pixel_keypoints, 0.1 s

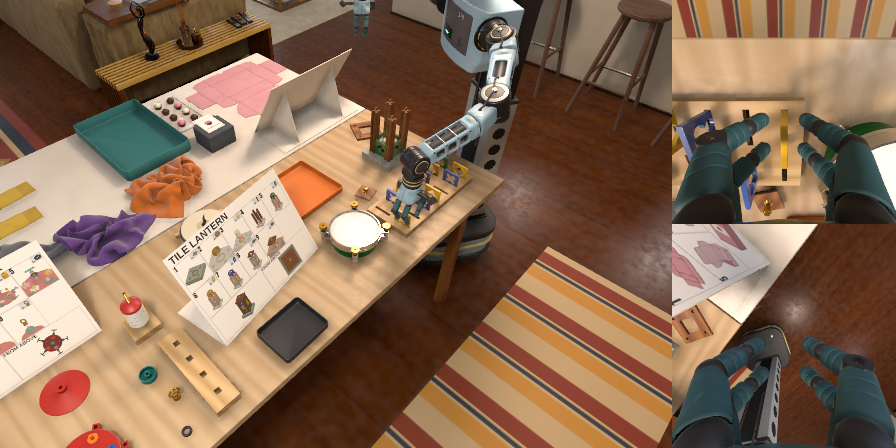R 104 -804 1983, 0 69 72, 5 -72 69, 36, tips 19 -26 131, 19 26 131, -19 26 131, -19 -25 131. L 230 -30 1527, 1 69 73, -70 52 -48, 30, tips 19 23 131, 19 -23 131, -19 -23 131, -19 24 131. Base. Camera 1157, -1 -69 -72

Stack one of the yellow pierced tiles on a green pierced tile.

R525168500524217498524206502t500500500i500500500m500499500r500500500 L574446505565494504575482504t500501500i500500500m500500500r500500500 B500500500
